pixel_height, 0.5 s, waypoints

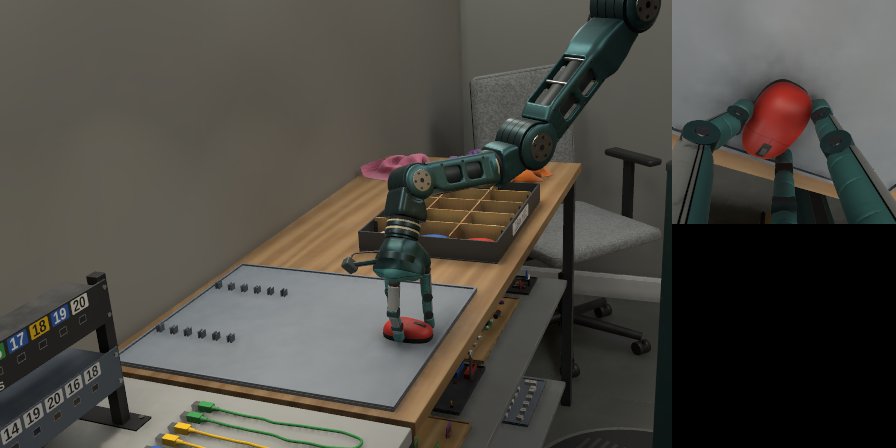R 78 664 1396, 4 100 8, 43 -9 90, 61, tips 0 -40 160, 32 19 164, -34 19 164. Base. Camera 701, -2 32 95, 100 7 0

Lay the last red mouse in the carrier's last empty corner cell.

R406312047501500499485t500511499i498499500m503499500 B500500500
